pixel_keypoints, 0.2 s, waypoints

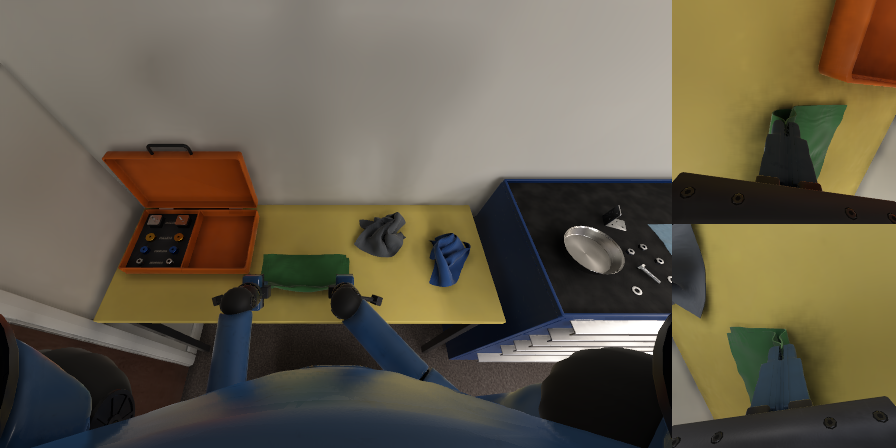R 25 194 884, 0 3 100, 0 100 -3, 3. L -233 195 884, 0 3 100, 0 -100 3, 3. Base. Head 0 57. Camera 887, 0 -54 -84

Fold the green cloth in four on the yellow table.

R508612500507588500507604501 L415613500426589500426604501 B500500500
